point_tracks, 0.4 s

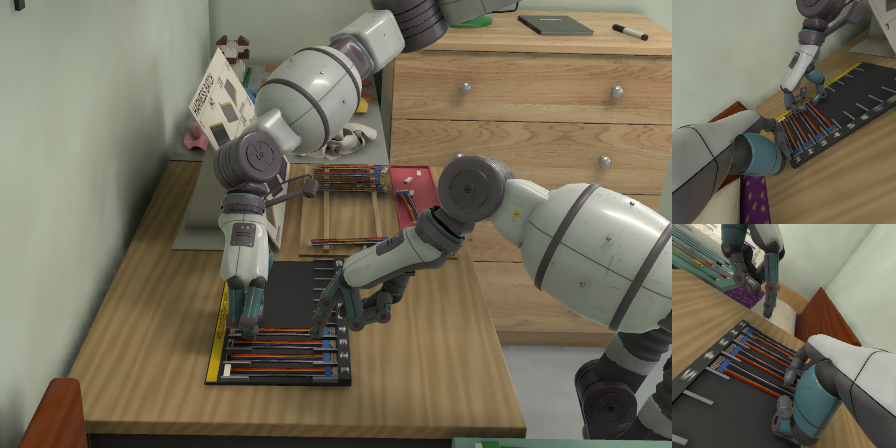R -126 155 1274, -2 93 37, -6 37 -93, 11, tips 24 36 133, 26 80 136, 9 54 93. L 53 150 1142, -1 91 41, 100 1 2, 0, tips 44 -96 117, 40 -136 150, 7 -50 81. Base. Camera 697, 3 -91 -42
0: (249.1, 253.6, 1.229)
1: (252.1, 322.5, 1.288)
2: (248.8, 332.5, 1.260)
3: (0.024, 0.036, 0.133)
4: (0.026, 0.080, 0.136)
5: (0.009, 0.054, 0.093)
10: (377.7, 255.0, 1.092)
11: (382.3, 335.6, 1.142)
12: (367.3, 335.6, 1.142)
13: (0.044, -0.096, 0.117)
14: (0.040, -0.136, 0.150)
15: (0.007, -0.050, 0.081)
base: (0.000, 0.000, 0.000)

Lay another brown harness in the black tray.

0: (252.8, 224.3, 1.233)
1: (255.5, 294.3, 1.292)
2: (252.4, 303.7, 1.263)
4: (0.026, 0.080, 0.135)
10: (377.7, 254.9, 1.092)
11: (382.3, 335.6, 1.142)
12: (367.3, 335.5, 1.142)
14: (0.040, -0.136, 0.149)
15: (0.007, -0.050, 0.080)
